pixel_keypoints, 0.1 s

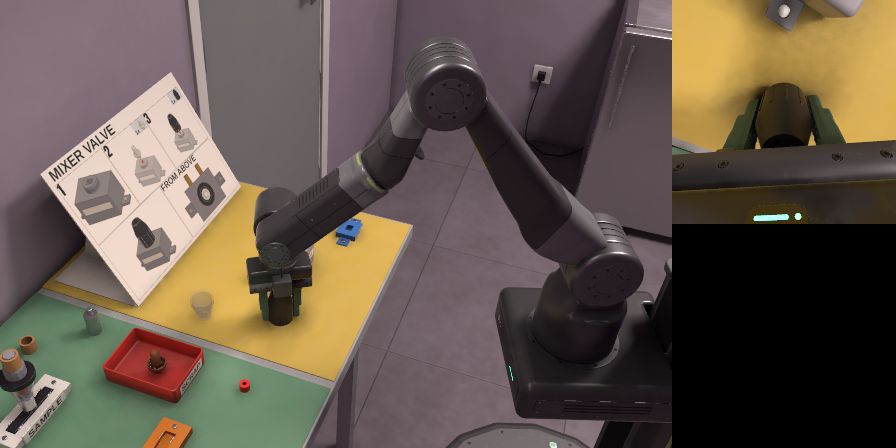R -103 161 1317, -2 78 62, 98 -11 18, 46. Camera 965, 2 -78 -62

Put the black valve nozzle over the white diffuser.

R442553499429628499459622498
